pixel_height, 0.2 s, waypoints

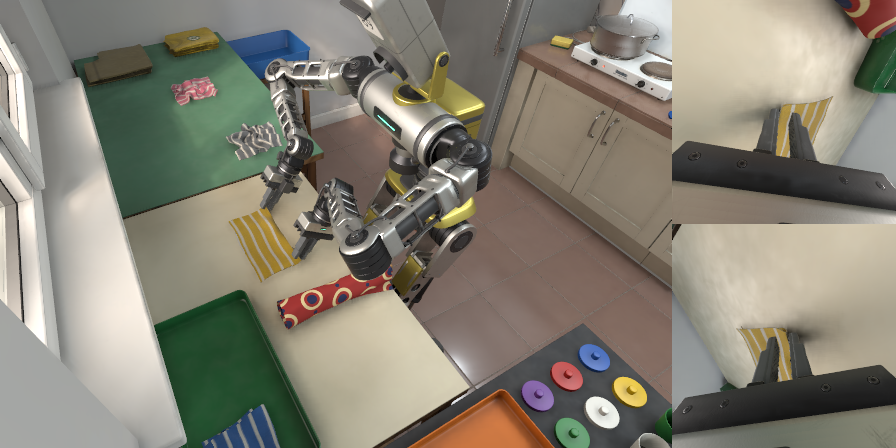R -206 894 948, -51 81 -28, 71 59 39, 15. L -96 894 755, -51 81 -29, -71 -59 -40, 15. Base. Camera 919, 0 72 70, 100 0 0

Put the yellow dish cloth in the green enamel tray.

R269201031 L302250031 B500500500
